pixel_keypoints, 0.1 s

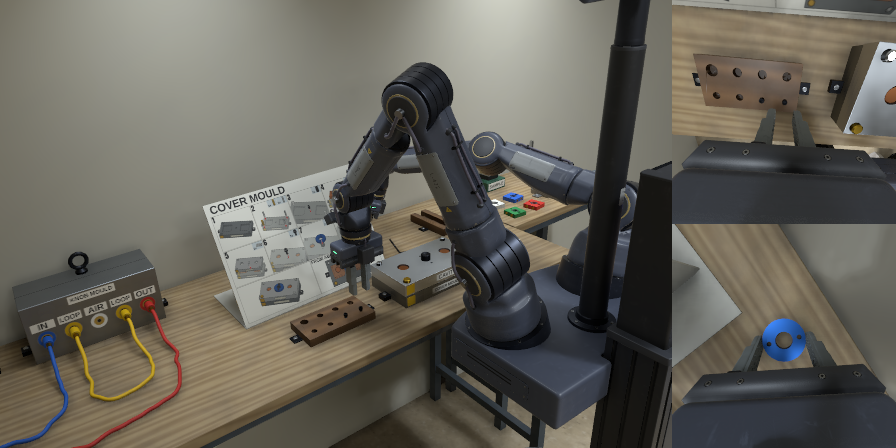R 75 24 1679, -27 88 38, -5 -41 91, 61. L 53 141 1252, 8 91 41, 84 -28 47, 24. Base. Camera 732, -7 -91 -41

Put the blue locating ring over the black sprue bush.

R536449491526511493523496488 L519521500530587500514596500 B500500500
